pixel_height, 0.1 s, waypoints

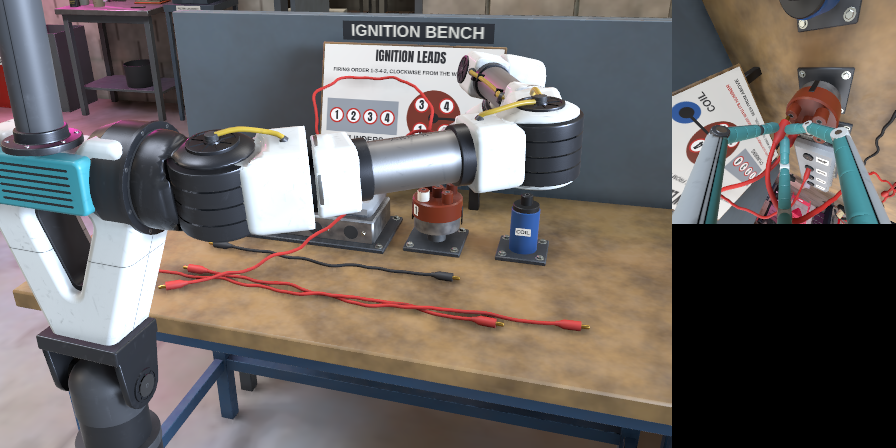R 223 528 1349, -26 75 61, -82 16 -55, 11, tips 0 -15 198, 7 4 197, -11 8 198. Base. Camera 699, -2 43 90, 100 4 0

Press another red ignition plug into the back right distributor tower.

R453165172499499499489t500508498i498499499m507489496 B500500500
